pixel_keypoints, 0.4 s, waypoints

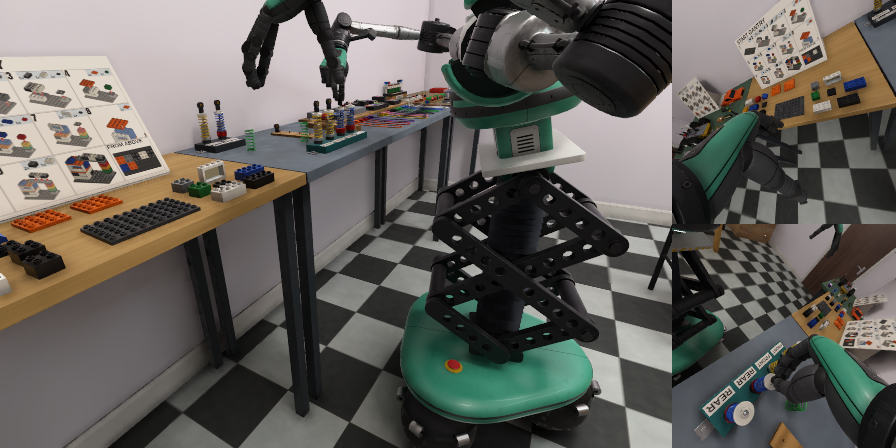R 12 -391 1114, 2 91 41, -21 41 -89, 4, tips 16 37 124, 24 56 125, 6 57 125, -10 43 56, -22 42 51. L -55 -210 522, 4 91 42, 99 1 -12, 96, tips 15 12 123, 21 -106 124, 4 -106 125, -13 -107 122, -28 -104 102. Base. Camera 1042, -3 -91 -41

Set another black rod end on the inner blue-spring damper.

R502244501505308496501310507t502511496i499494498m499495498r500500500l500500500 B500500500
